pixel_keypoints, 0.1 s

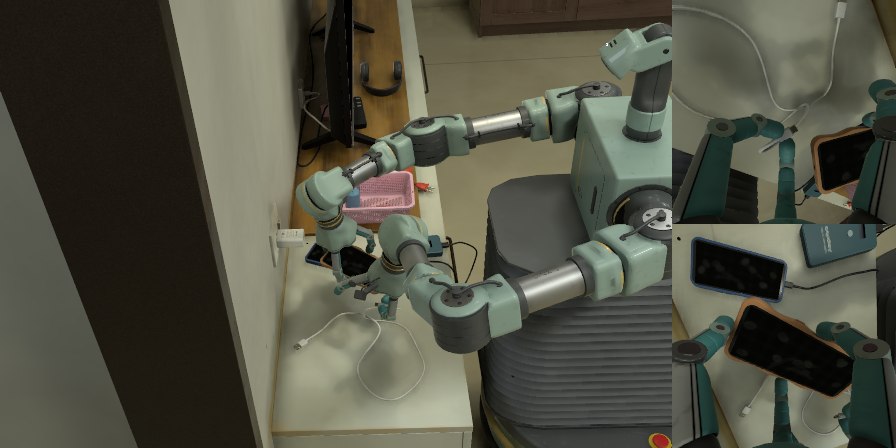R 28 79 1751, 26 59 76, 74 39 -56, 98, tips 0 -70 148, 45 22 147, -46 22 147. L 98 179 1656, -13 66 74, -94 -31 11, 65, tips 0 99 137, 11 -3 132, -12 -3 130. Base. Camera 1280, -7 -77 -63

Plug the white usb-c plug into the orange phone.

R492506495493537494524567497t500505500i478493497m522493498 L563567499538603503566626500t500500500i495501497m504500498 B500500500
